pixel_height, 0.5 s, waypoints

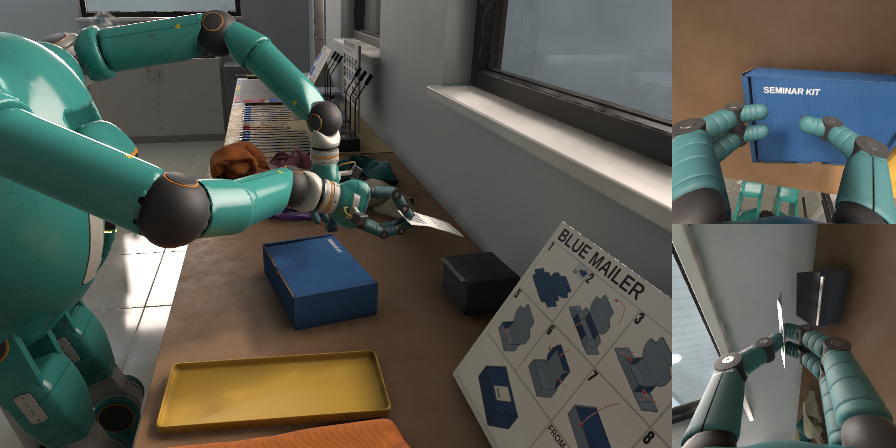R 129 385 969, 91 34 22, -33 94 -8, 0, tips 0 -7 145, 12 5 145, -12 5 146. L -25 461 1108, 0 100 0, 34 0 -94, 30, tips 0 24 129, 12 -23 131, -12 -23 130. Base. Camera 576, 0 38 93, 100 0 0

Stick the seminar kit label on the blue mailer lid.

R334232167497491510501t500518489i500486493m500486493 L324226116500500500501t500500500i500500500m500500500
